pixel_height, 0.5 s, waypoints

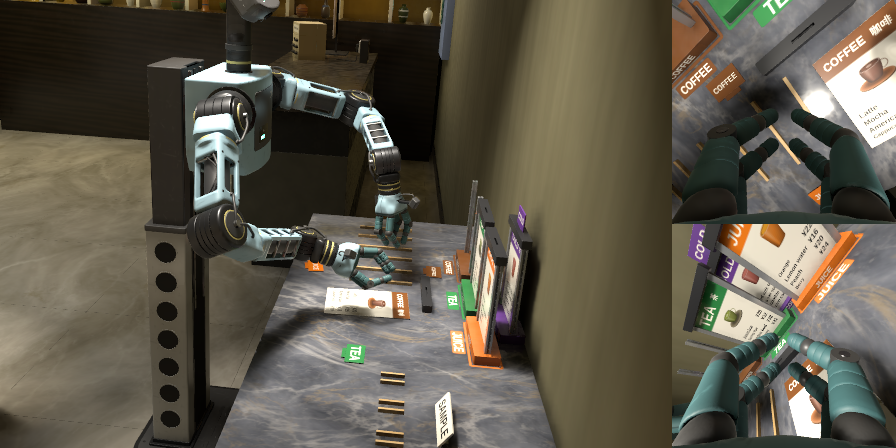R 156 673 1543, 95 31 2, -25 80 -54, 8, tips 19 -13 130, 19 11 130, -19 12 130, -19 -12 130. L 193 666 1754, 17 98 -4, -67 9 -74, 12, tips 19 15 131, 19 -13 130, -19 -14 130, -19 13 130. Base. Camera 782, 2 34 94, 100 -5 0

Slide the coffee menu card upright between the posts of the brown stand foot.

R375276104564529539505t500498501i500504501m500503501r500497501 L371257095477438523502t500501500i500499500m500499500r500501500 B500499500
